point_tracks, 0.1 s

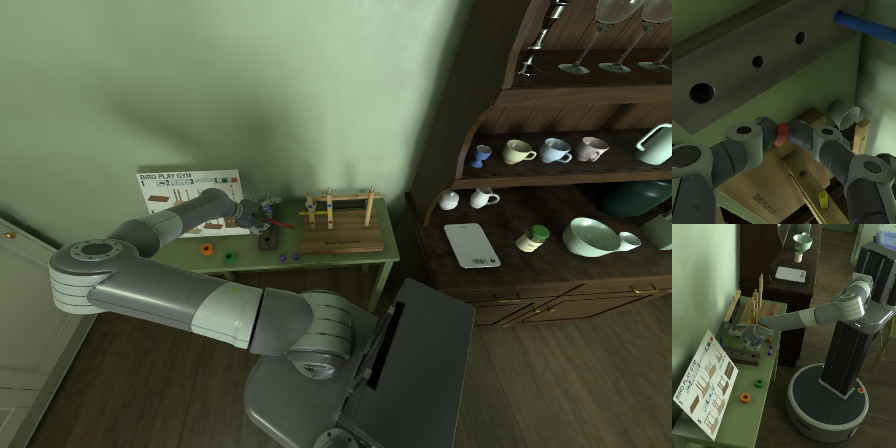R -296 -17 1017, 37 17 91, 21 -97 10, 5, tips 0 -17 175, 30 98 175, 0 11 177, -30 95 176. Base. Head -62 52. Camera 1693, 0 -61 -79
0: (246.7, 213.3, 0.907)
1: (265.9, 221.9, 1.015)
2: (267.2, 216.4, 1.018)
3: (0.000, -0.017, 0.175)
4: (0.030, 0.098, 0.175)
5: (0.000, 0.011, 0.177)
6: (-0.030, 0.095, 0.176)
base: (0.000, 0.000, 0.000)
head: (-1.082, 0.909)

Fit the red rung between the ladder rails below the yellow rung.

0: (247.2, 216.1, 0.928)
1: (269.4, 222.4, 1.030)
2: (270.1, 217.9, 1.031)
3: (0.000, 0.005, 0.164)
5: (0.000, -0.022, 0.157)
head: (-1.081, 0.909)
